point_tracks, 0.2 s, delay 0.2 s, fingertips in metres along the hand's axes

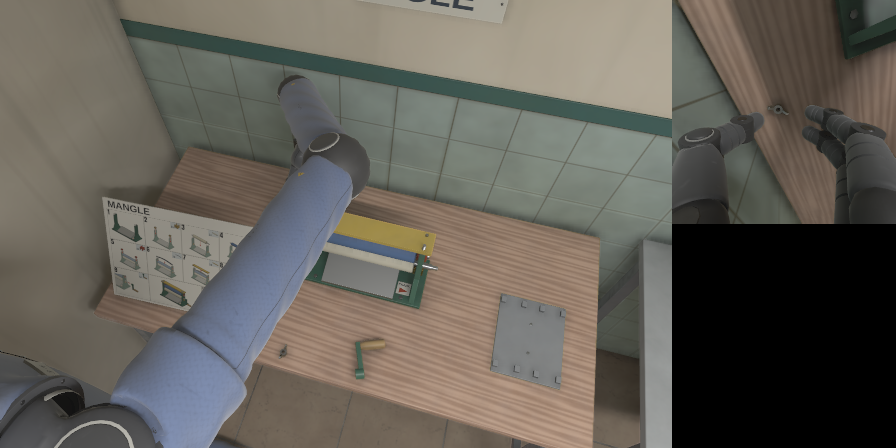R -75 -128 1571, 1 54 84, -65 64 -40, 52, tips 0 -38 176, 15 36 178, -15 36 178. Base. Camera 2125, -2 -53 -85
0: (307.6, 153.9, 1.470)
1: (317.8, 172.7, 1.586)
2: (301.7, 187.5, 1.557)
3 thumb: (0.000, -0.038, 0.176)
4 index: (0.015, 0.036, 0.178)
5 middle: (-0.015, 0.036, 0.178)
base: (0.000, 0.000, 0.000)

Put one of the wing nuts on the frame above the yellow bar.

0: (307.9, 157.3, 1.482)
1: (318.1, 175.4, 1.598)
2: (302.1, 190.2, 1.569)
4 index: (0.015, 0.037, 0.178)
5 middle: (-0.015, 0.037, 0.178)
base: (0.000, 0.000, -0.001)
